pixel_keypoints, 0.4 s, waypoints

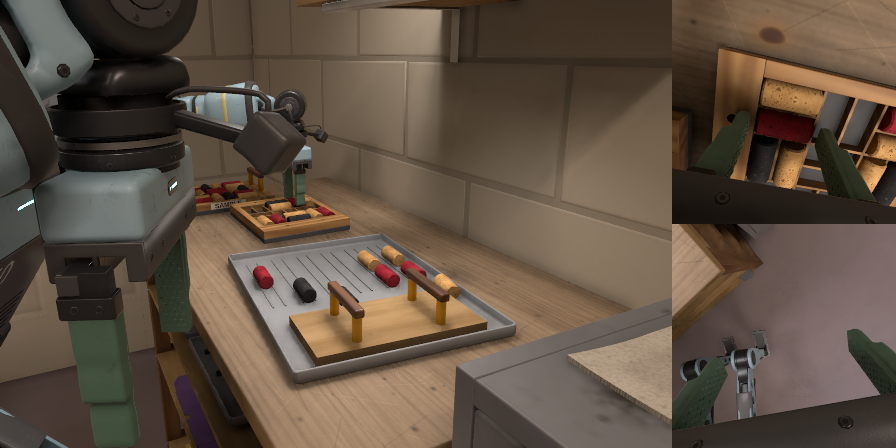R -112 81 338, 2 95 30, 3 30 -95, 110. L -97 -64 1306, 1 95 30, 44 26 -86, 60. Base. Camera 369, -2 -95 -30

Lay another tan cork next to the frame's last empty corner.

R290406500 L463363459471449459458438461 B500500500
